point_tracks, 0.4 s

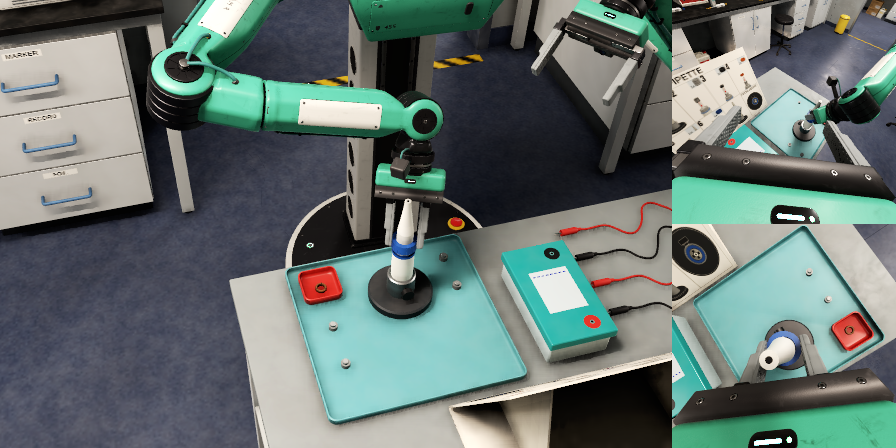R 115 25 1409, -7 95 32, -99 -10 10, 41. L 356 -215 1263, -56 82 -10, -75 -46 48, 110. Camera 1191, 0 -69 -73
0: (410.6, 168.4, 1.371)
1: (421.9, 239.7, 1.406)
2: (385.5, 235.8, 1.412)
10: (614.5, 16.2, 1.276)
11: (534.8, 64.0, 1.294)
12: (611.7, 96.5, 1.233)

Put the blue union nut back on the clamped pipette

0: (432.8, 177.4, 1.359)
1: (415.0, 247.5, 1.396)
2: (393.2, 230.0, 1.424)
10: (614.3, 16.5, 1.276)
11: (534.6, 64.3, 1.295)
12: (611.5, 96.7, 1.233)
